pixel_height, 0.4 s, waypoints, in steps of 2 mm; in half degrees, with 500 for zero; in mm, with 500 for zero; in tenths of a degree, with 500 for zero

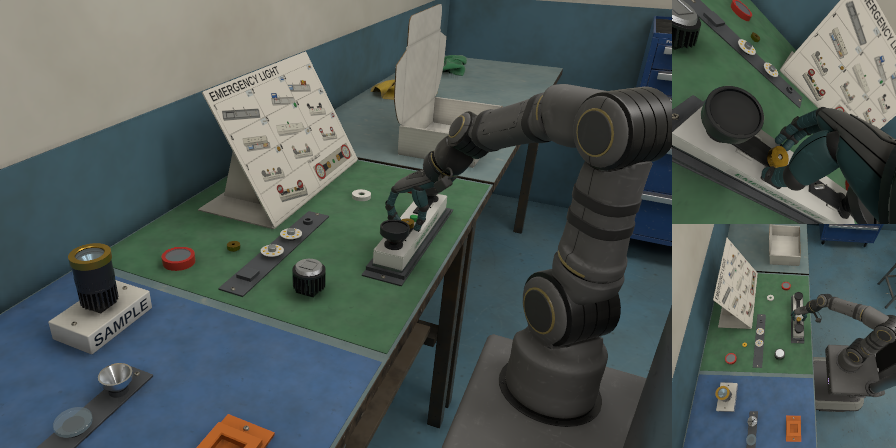R 140 517 984, 1 100 -2, -81 2 59, 32, tips 13 17 105, 20 62 105, 6 62 106. Base. Camera 1357, 1 47 88, 100 -1 0

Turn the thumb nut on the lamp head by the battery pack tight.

R406220421500376502486t500505500i500495500m500495500 B500500500
